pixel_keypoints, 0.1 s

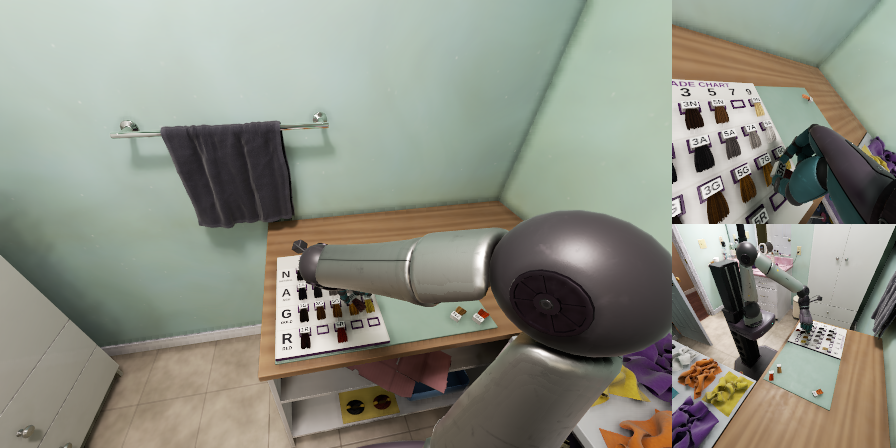R 39 184 672, -1 79 61, 71 -42 56, 8, tips 15 31 124, 15 64 125, 7 45 63, -10 42 56, -22 42 51. Base. Camera 640, 0 -80 -61

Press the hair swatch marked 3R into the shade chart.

R492581449489631463497627447t501514496i502485495m500500500r499500501l500500500 B500500500
